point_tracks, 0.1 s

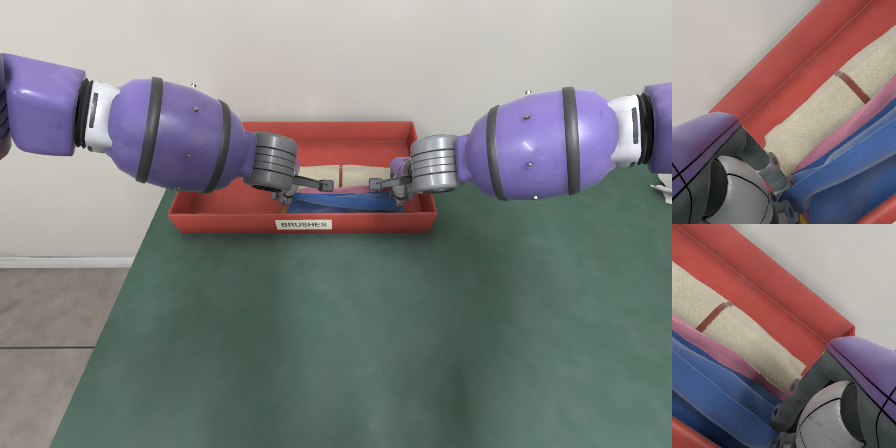R 129 -51 620, 4 58 81, -1 -81 59, 0, tips 12 43 123, 22 50 124, 5 53 125, -13 54 122. L -102 -53 622, -14 58 80, 1 81 -59, 0, tips 16 -47 123, 23 -56 127, 5 -44 121, -13 -54 122. Base. Head 0 54. Camera 548, 0 -59 -81
0: (405.0, 155.3, 0.523)
1: (396.7, 202.7, 0.614)
2: (395.5, 195.5, 0.626)
3: (0.012, 0.043, 0.123)
4: (0.022, 0.050, 0.124)
5: (0.005, 0.053, 0.125)
6: (-0.013, 0.054, 0.122)
10: (287.3, 154.6, 0.526)
11: (286.4, 201.8, 0.616)
12: (287.2, 194.6, 0.628)
13: (0.016, -0.047, 0.123)
14: (0.023, -0.056, 0.127)
15: (0.005, -0.044, 0.121)
16: (-0.013, -0.054, 0.122)
base: (0.000, 0.000, 0.000)
head: (0.001, 0.944)

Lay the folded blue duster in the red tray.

0: (405.5, 153.7, 0.523)
1: (397.3, 204.9, 0.608)
2: (394.9, 190.9, 0.631)
3: (0.015, 0.029, 0.124)
4: (0.021, 0.065, 0.125)
5: (0.004, 0.064, 0.126)
6: (-0.013, 0.063, 0.122)
10: (287.1, 153.3, 0.525)
11: (285.9, 204.0, 0.610)
12: (287.5, 190.6, 0.632)
13: (0.015, -0.028, 0.124)
14: (0.021, -0.064, 0.125)
15: (0.004, -0.061, 0.124)
16: (-0.013, -0.063, 0.122)
head: (-0.001, 0.944)
